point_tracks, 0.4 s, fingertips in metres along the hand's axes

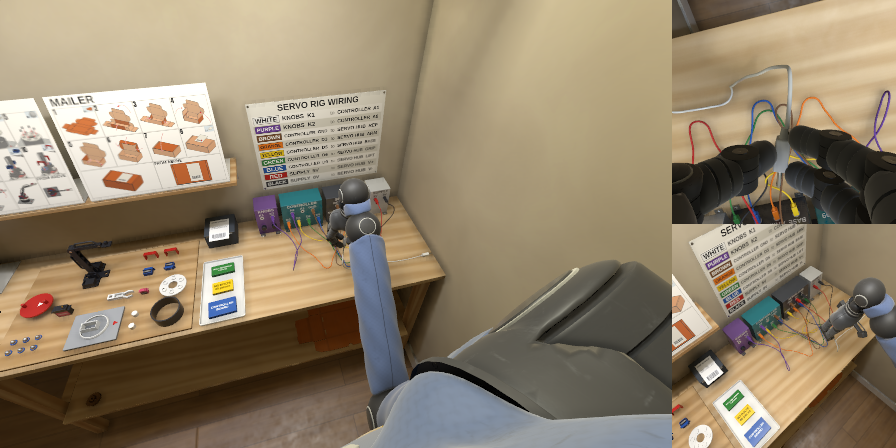R 29 53 993, -7 50 86, -100 -8 -3, 7, tips 0 -17 177, 15 12 178, -15 12 178. Base. Head -34 45. Camera 944, 0 -71 -71
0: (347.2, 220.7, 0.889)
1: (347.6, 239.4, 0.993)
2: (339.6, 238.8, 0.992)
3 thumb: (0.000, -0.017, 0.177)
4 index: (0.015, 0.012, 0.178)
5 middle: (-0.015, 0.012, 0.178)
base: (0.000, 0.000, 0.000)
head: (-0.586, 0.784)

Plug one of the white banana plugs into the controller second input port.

0: (322.7, 220.8, 0.892)
1: (324.7, 239.5, 0.996)
2: (318.8, 240.3, 0.993)
3 thumb: (0.000, -0.006, 0.173)
4 index: (0.015, 0.005, 0.175)
5 middle: (-0.015, 0.005, 0.175)
head: (-0.584, 0.784)
